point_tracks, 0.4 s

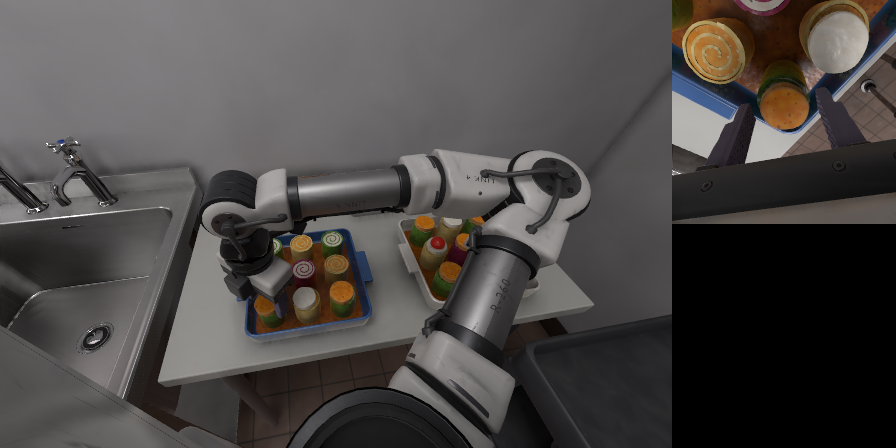R -123 136 473, -1 71 70, 85 38 -37, 59. Base. Head 22 45. Camera 509, 0 -71 -71
0: (251.4, 257.7, 0.388)
1: (249.8, 288.8, 0.488)
2: (283.2, 310.3, 0.458)
base: (0.000, 0.000, 0.000)
head: (0.384, 0.786)

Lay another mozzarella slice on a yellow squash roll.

0: (248.9, 249.5, 0.380)
1: (247.5, 282.6, 0.480)
2: (282.0, 304.5, 0.450)
